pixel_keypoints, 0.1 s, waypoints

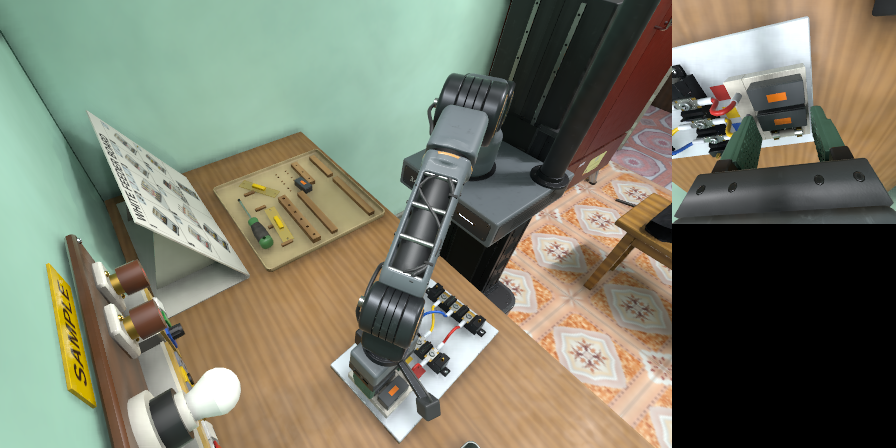R 72 249 626, -1 69 72, -75 48 -46, 58. Base. Camera 1484, 0 -70 -72

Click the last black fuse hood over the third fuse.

R549666495557695495525741495 B500500500
